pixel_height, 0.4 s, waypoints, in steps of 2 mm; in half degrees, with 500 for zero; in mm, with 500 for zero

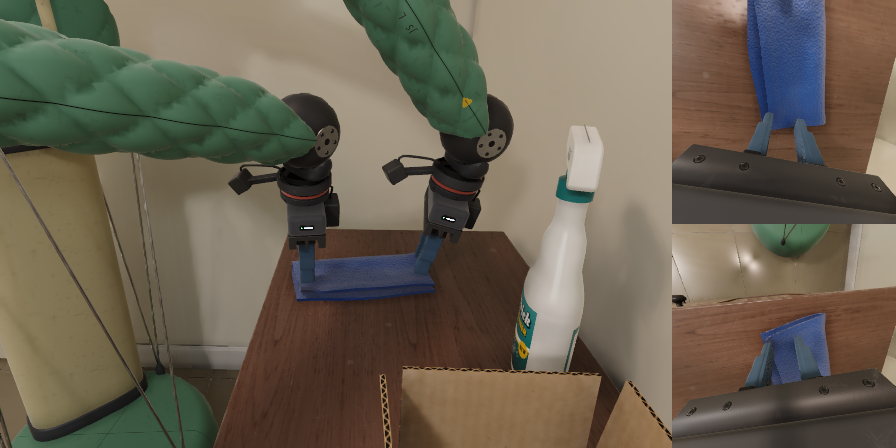R -45 314 572, -2 98 19, -10 -19 98, 30. L 129 314 592, -21 96 17, 18 -13 97, 30. Camera 1159, 0 40 92, 100 1 0

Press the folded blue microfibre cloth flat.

R303268424490500499477 L427260424490498499476
